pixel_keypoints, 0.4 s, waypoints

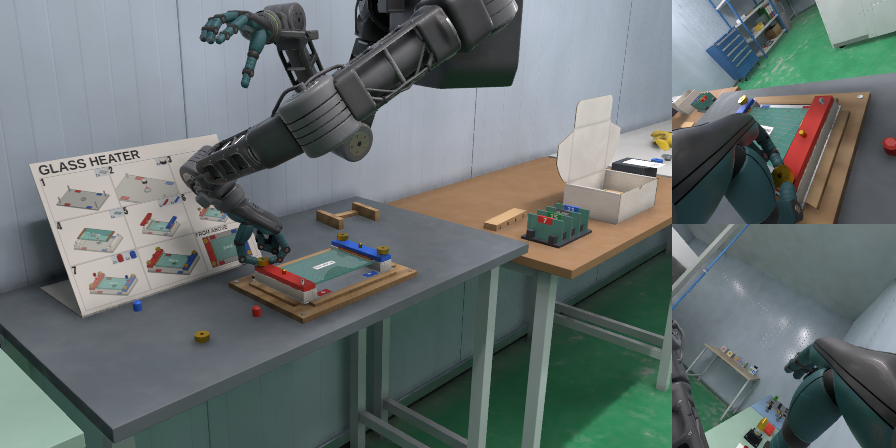R -189 -297 1213, -32 87 -38, -31 -48 -82, 96, tips 15 -12 123, 21 106 124, 4 106 125, -13 107 122. L -145 83 1336, 0 95 32, -100 3 -9, 10, tips 20 -29 106, 17 -64 108, 7 -45 62, -10 -43 56. Base. Camera 546, 0 -95 -31

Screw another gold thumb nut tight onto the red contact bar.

R420182500 L425474501424558504431561495t500484492i503516491m500500501r500500500 B500500500
